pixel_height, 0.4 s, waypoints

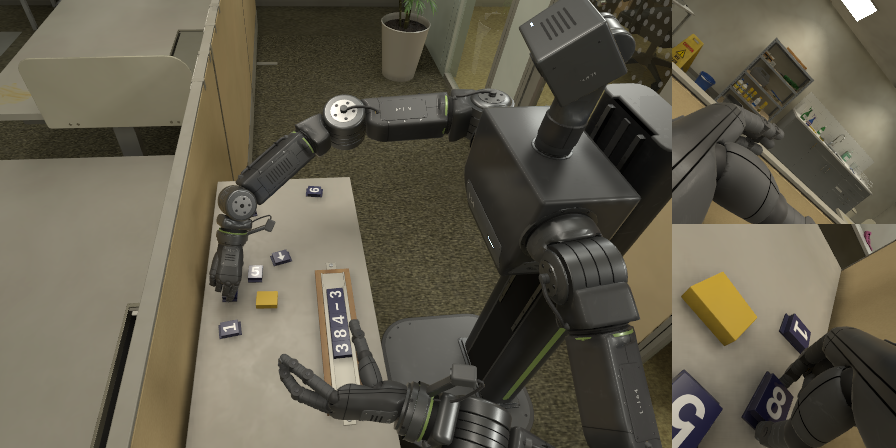R -200 815 556, -23 97 -1, 7 0 -100, 20, tips 12 16 104, 12 61 105, 5 36 59, -8 34 53, -18 33 48. L 3 491 258, -54 -3 84, 84 5 54, 81, tips 13 10 103, 18 -89 104, 3 -89 105, -11 -90 102, -24 -88 86. Base. Camera 829, 3 73 68, 100 -4 0

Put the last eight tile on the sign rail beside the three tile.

R239280045503517500485t501505499i501494499m500501496r500501497l500501498 L321344339500500500500 B500500500
